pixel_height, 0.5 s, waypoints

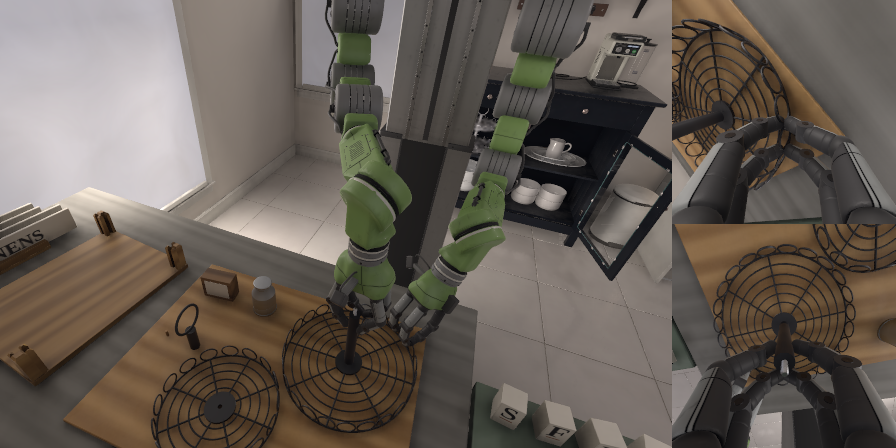R 67 488 394, 1 100 1, -86 0 51, 13, tips 18 -14 146, 18 15 146, -18 4 147, -18 -6 147. L 172 581 434, -38 91 -18, 82 42 39, 0, tips 18 7 145, 18 -7 146, -18 -7 146, -18 8 146. Base. Camera 614, 3 59 81, 100 -6 0

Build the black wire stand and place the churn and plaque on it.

R352315126499439500503t500499500i500501500m500502500r500499500 L404332034500499500500t500488495i500525484m501524485r501479489 B500500500
